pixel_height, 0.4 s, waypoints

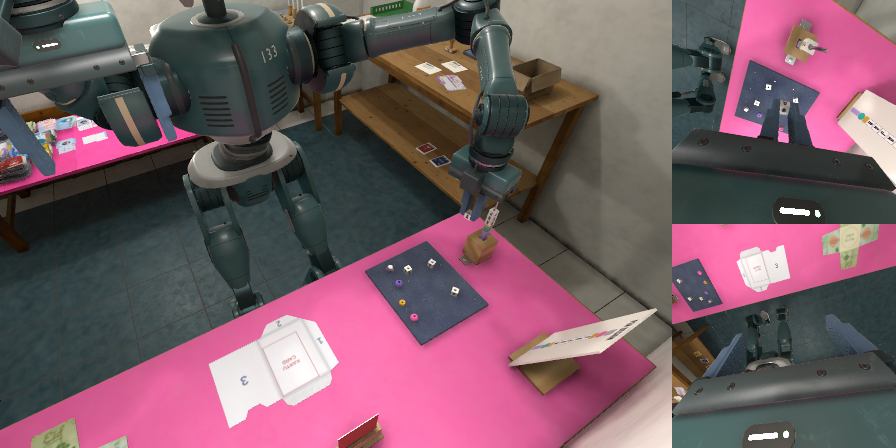R -244 215 325, 0 100 0, -88 0 -47, 110. L 253 514 514, 1 100 0, 65 -1 -76, 13. Base. Camera 702, -2 73 69, 100 3 0

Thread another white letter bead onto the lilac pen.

R108142487 L501178245501520500497 B500500500
